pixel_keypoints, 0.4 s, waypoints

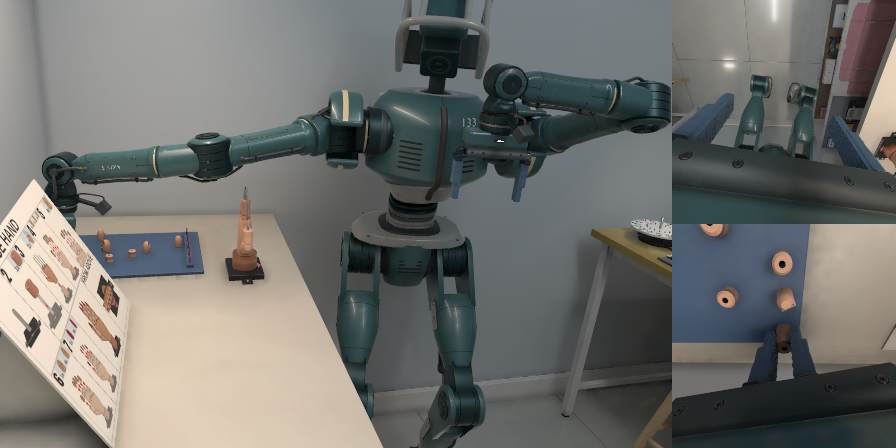R -597 82 1244, -18 94 29, 50 34 -80, 16. L 286 -59 1109, -7 94 34, -100 -5 -8, 110. Base. Camera 586, 7 -94 -34

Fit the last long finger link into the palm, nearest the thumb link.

R237435487232513484236519489 L658360500 B500500500
